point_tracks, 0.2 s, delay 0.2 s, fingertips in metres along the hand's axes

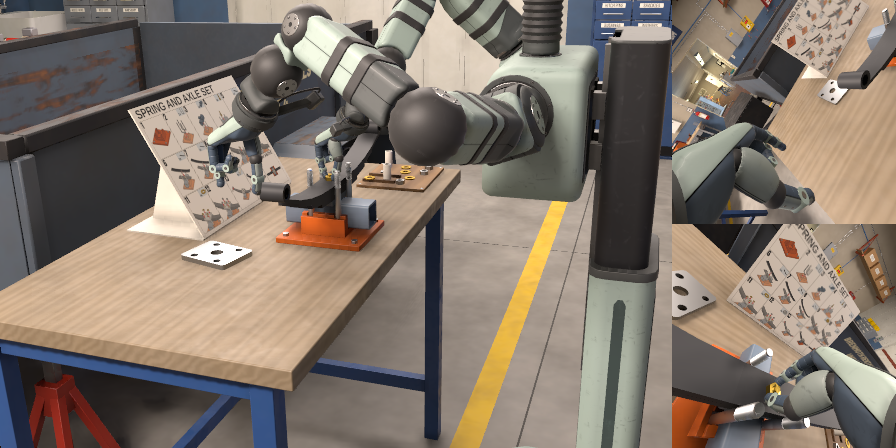R -13 -101 1641, 1 93 36, -69 -25 68, 5, tips 13 26 104, 14 50 105, 5 38 53, -8 35 47. L -146 -60 1209, 3 94 34, 81 18 -56, 39, tips 12 -4 104, 12 -75 106, 5 -36 62, -8 -33 55. Base. Camera 1388, -3 -94 -34
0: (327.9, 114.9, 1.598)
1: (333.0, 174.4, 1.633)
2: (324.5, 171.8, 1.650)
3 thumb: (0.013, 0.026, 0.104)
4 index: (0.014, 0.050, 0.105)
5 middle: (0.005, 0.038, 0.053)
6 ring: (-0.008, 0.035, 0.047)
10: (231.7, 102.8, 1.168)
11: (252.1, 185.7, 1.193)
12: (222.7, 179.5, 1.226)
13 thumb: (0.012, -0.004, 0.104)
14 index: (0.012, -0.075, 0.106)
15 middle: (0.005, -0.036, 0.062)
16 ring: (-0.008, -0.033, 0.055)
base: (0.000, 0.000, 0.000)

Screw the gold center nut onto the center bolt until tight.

0: (327.4, 115.8, 1.597)
1: (330.9, 175.3, 1.632)
2: (326.1, 172.8, 1.649)
3 thumb: (0.017, 0.045, 0.098)
4 index: (0.017, 0.032, 0.098)
6 ring: (-0.008, 0.036, 0.047)
10: (231.8, 102.5, 1.169)
11: (252.2, 185.3, 1.194)
12: (222.8, 179.2, 1.227)
15 middle: (0.005, -0.036, 0.063)
